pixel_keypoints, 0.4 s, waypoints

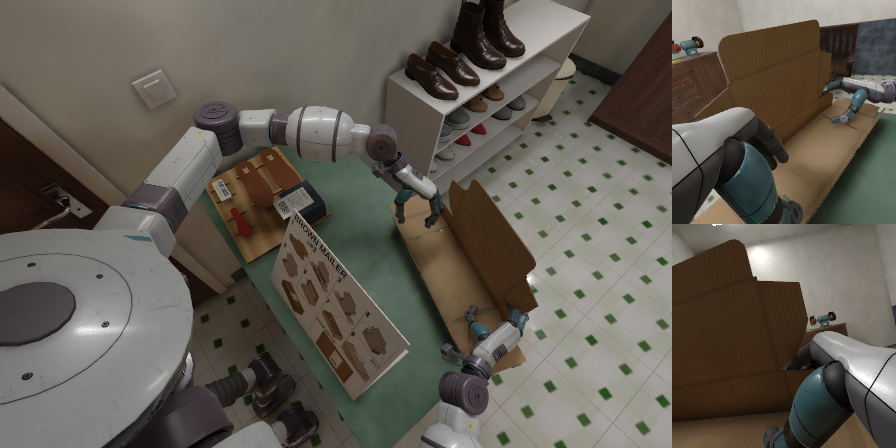R 426 230 877, 19 -46 87, 86 -35 -37, 66, tips 24 17 150, 30 102 154, 6 104 154. L 236 -13 944, 2 81 59, -97 -12 20, 56, tips 21 -19 153, 30 -96 154, 6 -96 154. Base. Camera 1735, -7 -50 -86

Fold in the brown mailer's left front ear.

R661673513633631515668616510t477487497i501498500m500500500 L564427529551485507579479521t500500500m500500500 B500500500
